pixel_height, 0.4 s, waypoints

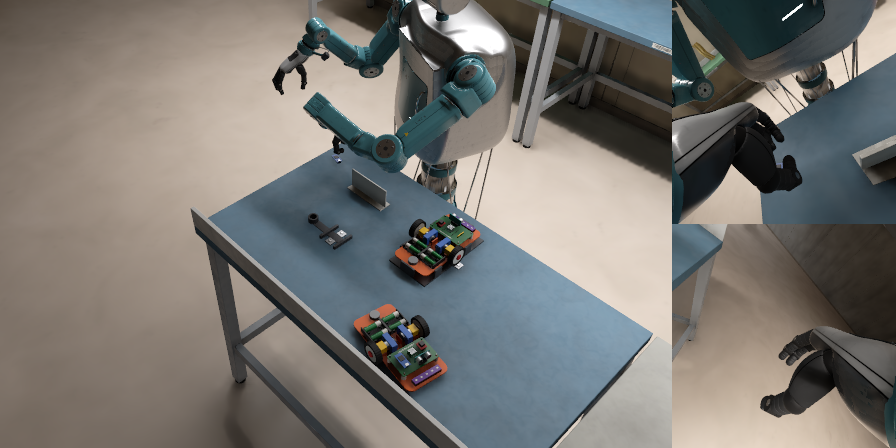R -160 1262 2006, 0 100 0, -96 0 -30, 62, tips 15 8 124, 24 85 125, 6 86 125. L 27 1315 1715, 4 99 -14, -63 -8 -78, 15, tips 17 -26 107, 17 -67 108, 6 -44 74. Base. Camera 1389, 0 69 72, 100 0 0

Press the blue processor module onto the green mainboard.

R291087127t500500500i500500500m500500500 L335148044515544502500t500500499i500500500m501500500 B500500500
